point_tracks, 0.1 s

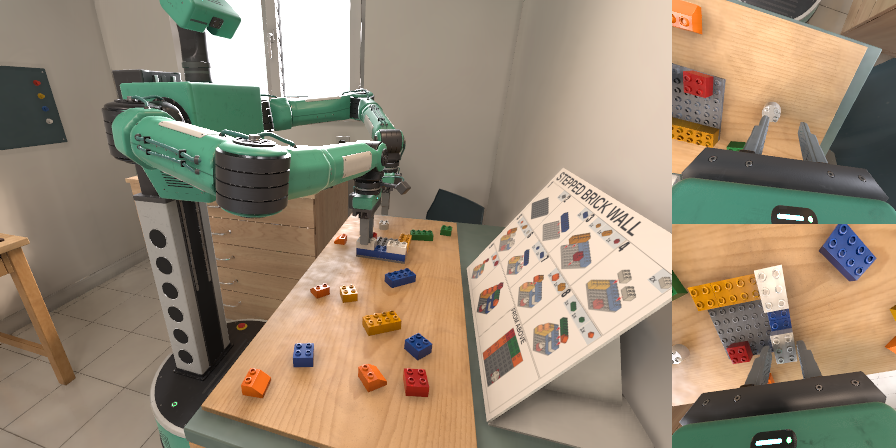R 80 33 834, 1 93 37, -34 35 -87, 38. L 159 -51 1023, 1 93 37, 22 -36 91, 44. Base. Camera 406, -1 -93 -37
0: (366.8, 191.1, 0.789)
1: (368.4, 231.3, 0.859)
2: (362.9, 239.8, 0.809)
10: (386.3, 170.2, 0.979)
11: (385.3, 204.2, 1.052)
12: (383.7, 210.5, 0.994)
base: (0.000, 0.000, 0.000)

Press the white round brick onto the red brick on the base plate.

0: (368.3, 180.6, 0.761)
1: (369.5, 222.6, 0.833)
2: (364.2, 231.8, 0.777)
10: (385.2, 174.5, 0.964)
11: (384.2, 208.7, 1.037)
12: (382.5, 215.3, 0.979)
